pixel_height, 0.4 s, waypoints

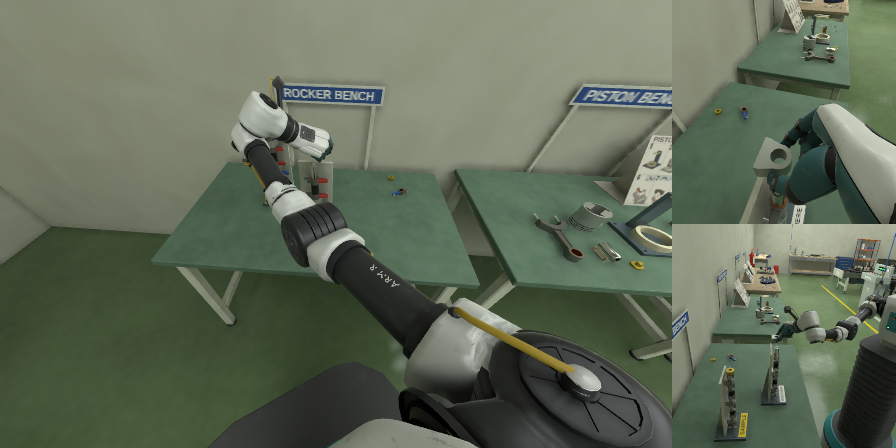R -44 339 634, 7 81 58, 99 -2 -10, 15, tips 15 27 124, 16 68 125, 7 45 63, -10 43 56, -22 42 51. Base. Head -26 44. Camera 702, 1 72 70, 100 -2 0

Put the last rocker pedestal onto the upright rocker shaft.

R312154355500497502485t502520494i503481494m500500500r500499500l501499500 B500500500 E501500
